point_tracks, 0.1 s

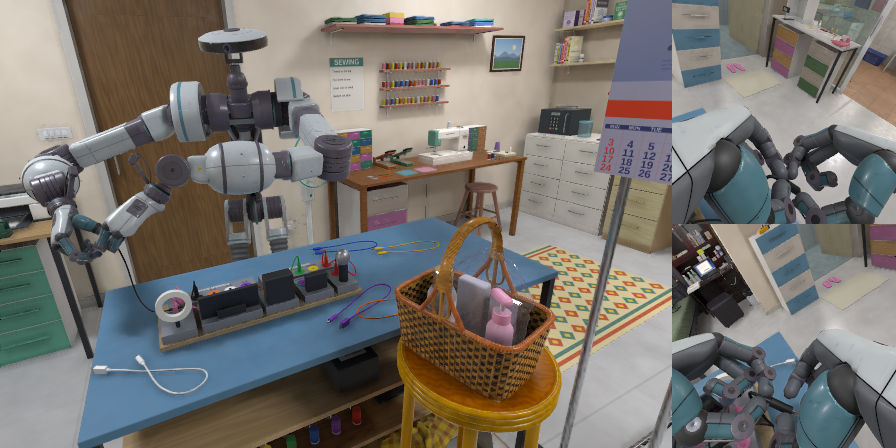R -594 72 970, 82 52 23, -13 56 -82, 9, tips 24 37 134, 26 79 135, 9 54 92. L -579 56 960, -61 65 46, 10 -51 85, 0, tips 25 -48 133, 28 -69 135, 9 -56 79. Base. Camera 576, -4 -94 -35
0: (59.1, 226.5, 0.943)
1: (108.5, 247.3, 0.982)
2: (101.3, 254.3, 0.958)
3: (0.024, 0.037, 0.134)
4: (0.026, 0.079, 0.135)
5: (0.009, 0.054, 0.092)
10: (125.3, 213.9, 0.905)
11: (111.0, 242.6, 0.969)
12: (106.2, 247.0, 0.952)
13: (0.025, -0.048, 0.133)
14: (0.028, -0.069, 0.135)
15: (0.009, -0.056, 0.079)
base: (0.000, 0.000, 0.000)

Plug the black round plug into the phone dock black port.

0: (54.4, 226.0, 0.942)
1: (104.0, 246.8, 0.981)
2: (96.7, 253.8, 0.957)
3: (0.024, 0.037, 0.133)
4: (0.026, 0.078, 0.135)
5: (0.009, 0.055, 0.092)
10: (128.3, 214.5, 0.902)
11: (116.9, 244.5, 0.968)
12: (111.9, 248.8, 0.951)
13: (0.025, -0.053, 0.131)
14: (0.029, -0.064, 0.133)
15: (0.009, -0.056, 0.078)
